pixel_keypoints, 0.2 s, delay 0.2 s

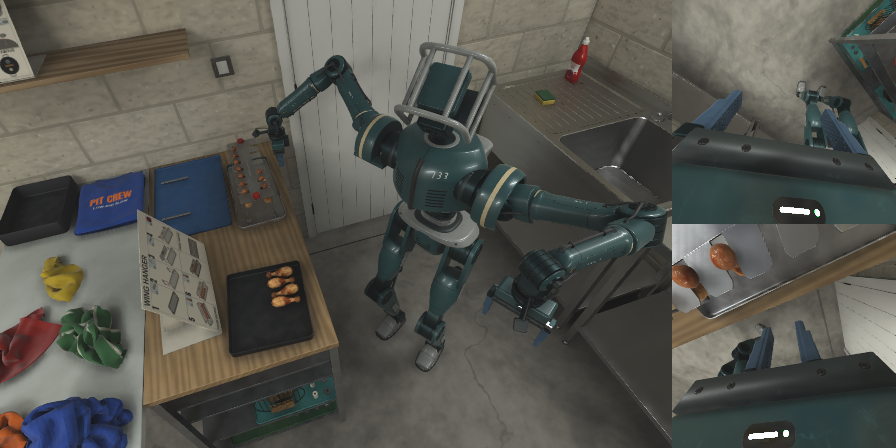R -233 -269 1652, 3 68 74, -14 -72 67, 31. L 399 227 887, 6 68 73, -74 -47 49, 110. Base. Camera 1998, -6 -68 -73

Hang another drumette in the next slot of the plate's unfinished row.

R443402456446444458445432459 L689605500
